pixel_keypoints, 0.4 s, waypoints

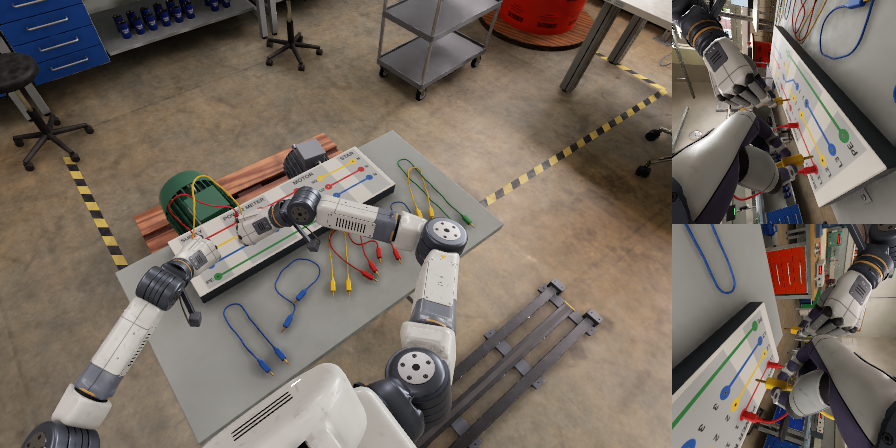R -237 21 1091, -47 -1 88, -76 51 -40, 2, tips 16 35 124, 16 58 125, 7 45 63, -10 43 56, -22 42 51. L -343 81 1040, -42 -3 91, -78 52 -34, 3, tips 16 -33 124, 16 -57 124, 7 -45 63, -10 -43 56, -22 -42 51. Base. Camera 1043, 2 -59 -81

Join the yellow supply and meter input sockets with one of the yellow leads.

R424507564411495553406499556t502516494i503483494m500500500r500500500l501499501 L374544570362532559368528556t501491498i502509497m500500500r500501500l501500500 B500500500
